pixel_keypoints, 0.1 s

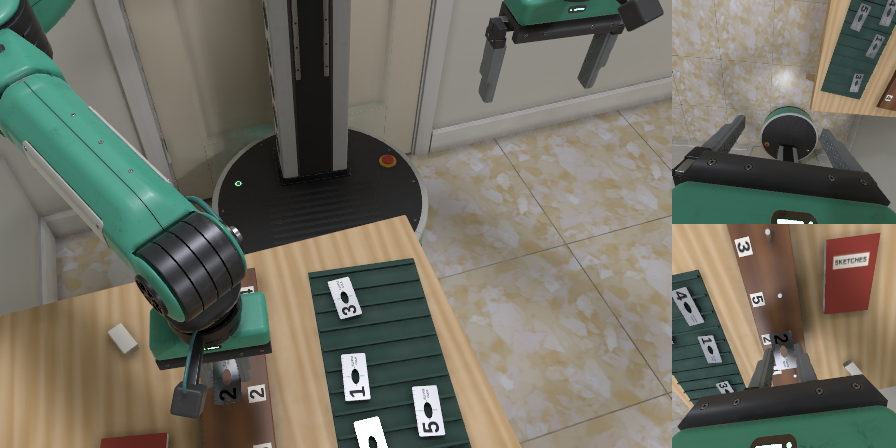R -122 164 680, 0 62 79, -99 13 -11, 30. L 227 -160 690, 0 62 79, -98 16 -13, 110. Camera 709, 0 -62 -78

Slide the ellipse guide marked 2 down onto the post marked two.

R368649509406723507365732508 L732143500
